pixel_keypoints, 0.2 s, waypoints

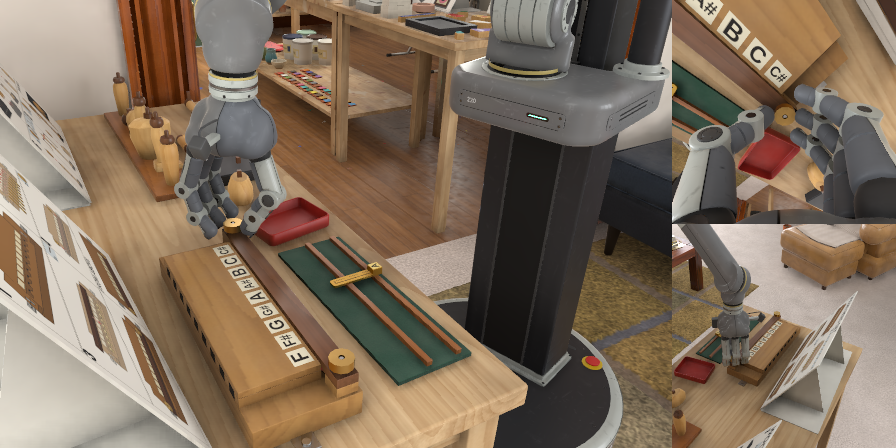R -142 -10 850, -8 87 49, -94 -23 26, 24, tips 0 -24 176, 30 20 178, 0 24 179, -30 20 178. Camera 476, 1 -88 -48

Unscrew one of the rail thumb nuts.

R397367500407491502389484497t500517493i500493497m500489496r500493497
